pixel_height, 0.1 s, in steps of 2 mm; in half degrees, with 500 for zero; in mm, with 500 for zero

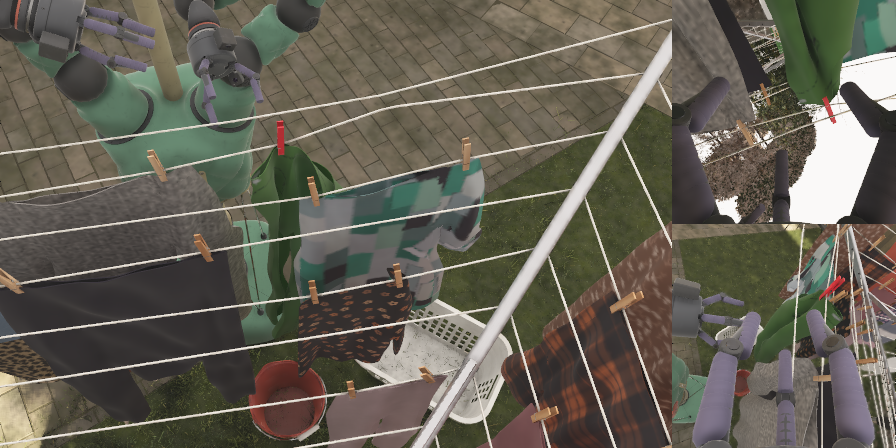R -269 695 672, 91 42 0, 36 -78 -51, 50. L -167 888 710, 34 17 -93, 94 5 35, 102. Camera 2554, 3 88 47, 100 -3 0

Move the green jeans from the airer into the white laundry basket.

R146047930498499500500 L230111833500500500500
